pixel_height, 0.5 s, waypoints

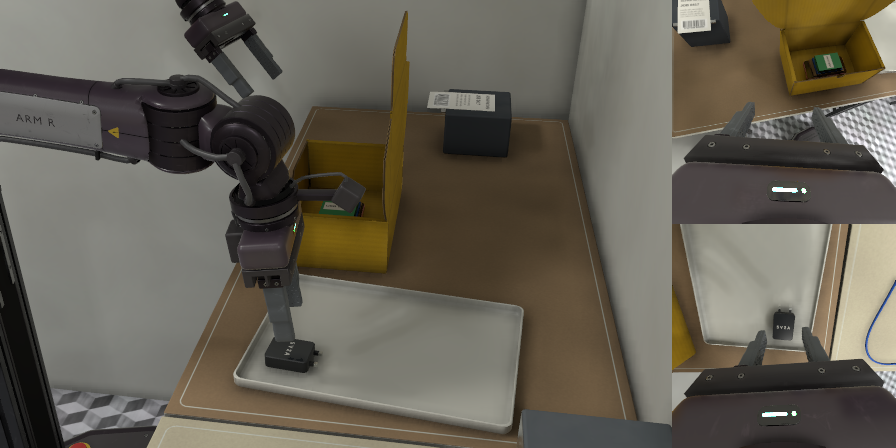R -56 522 694, 12 99 -1, -9 0 -100, 51. L -123 435 1182, 61 74 -28, -41 0 -91, 83. Base. Camera 593, 0 51 86, 100 1 0

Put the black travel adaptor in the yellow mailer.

R286346021499518501500 L258078158 B500500500
